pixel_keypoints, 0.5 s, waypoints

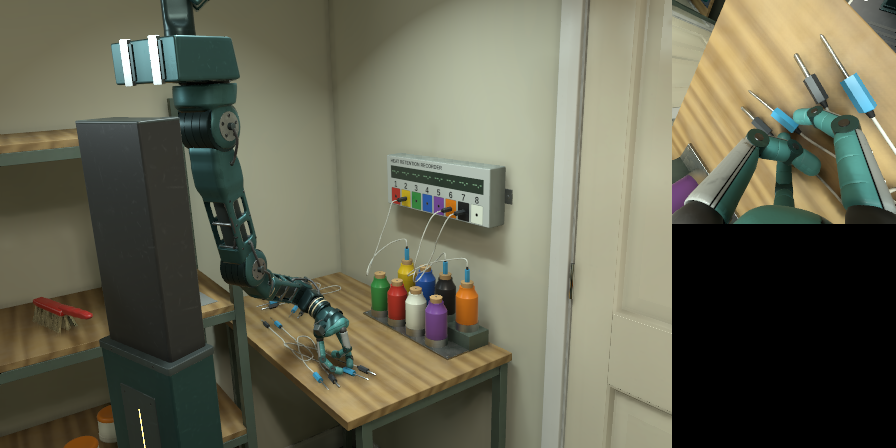R 29 374 1493, 39 92 -10, -62 34 71, 32, tips 0 29 106, 19 11 151, -19 11 151. Base. Camera 755, -5 -97 -25

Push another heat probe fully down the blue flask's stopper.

R493647500515708502505712498t500500501i499499502m501499502 B500500500
